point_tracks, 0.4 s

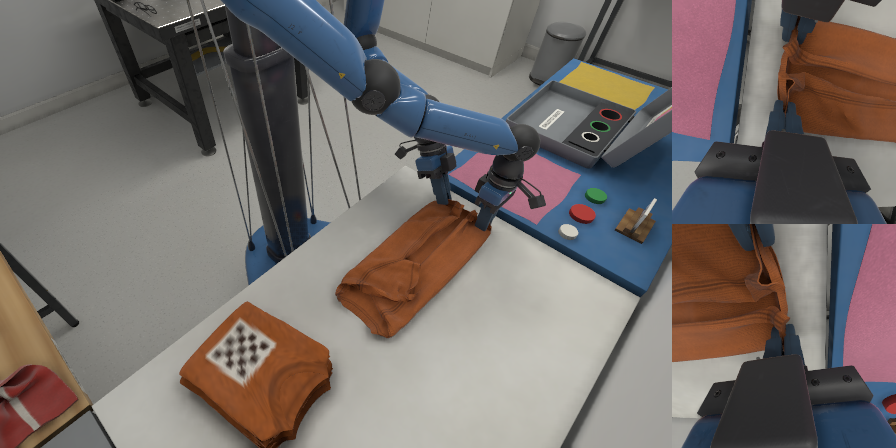R 355 -3 966, -7 72 70, 70 -46 55, 8. L 272 -65 1015, 30 88 37, -70 46 -54, 5. Base. Camera 738, 0 -66 -75
0: (500.4, 182.5, 0.883)
1: (479.8, 224.4, 0.959)
2: (485.5, 219.1, 0.974)
10: (432.8, 152.3, 0.970)
11: (440.0, 199.5, 1.008)
12: (445.5, 195.2, 1.021)
base: (0.000, 0.000, 0.000)

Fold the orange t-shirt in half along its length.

0: (499.4, 183.7, 0.882)
1: (478.7, 225.6, 0.958)
2: (484.5, 220.2, 0.973)
10: (432.0, 153.1, 0.969)
11: (439.1, 200.3, 1.006)
12: (444.8, 195.9, 1.020)
